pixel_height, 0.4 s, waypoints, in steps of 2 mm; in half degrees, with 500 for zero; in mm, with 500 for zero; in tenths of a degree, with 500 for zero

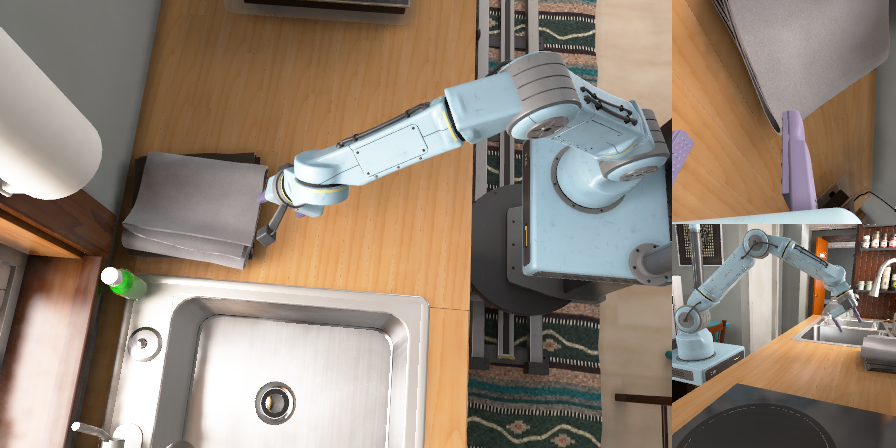R -130 991 329, -55 83 9, -81 -56 16, 72. Base. Camera 2057, 0 96 27, 100 0 0

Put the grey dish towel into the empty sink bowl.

R238209490502499502500 B500500500
